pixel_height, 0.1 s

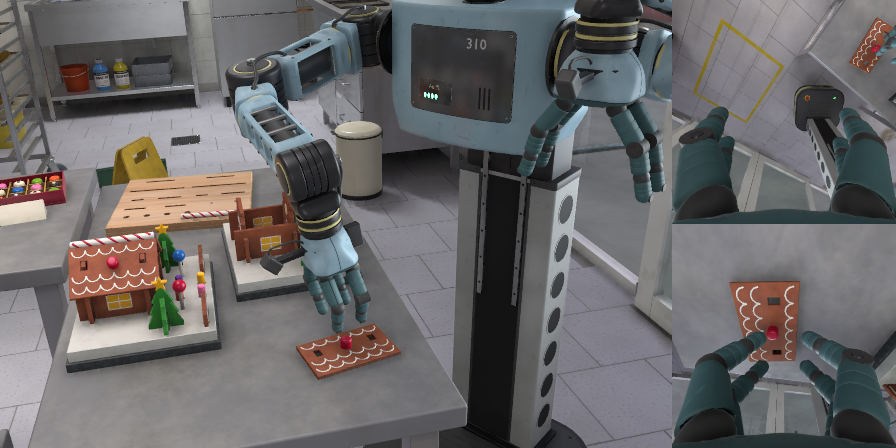R -14 504 818, 15 99 7, -41 0 91, 36, tips 19 -26 131, 19 26 131, -19 26 131, -19 -26 131. L 268 263 694, 0 100 0, -73 0 68, 112, tips 19 66 131, 19 -66 131, -19 -66 131, -19 66 131. Base. Camera 563, -2 41 91, 100 4 0

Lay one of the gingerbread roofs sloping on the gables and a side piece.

R345315049500500500501t500500500i500501500m500501500r500500500 L588171300500500500500 B500500500
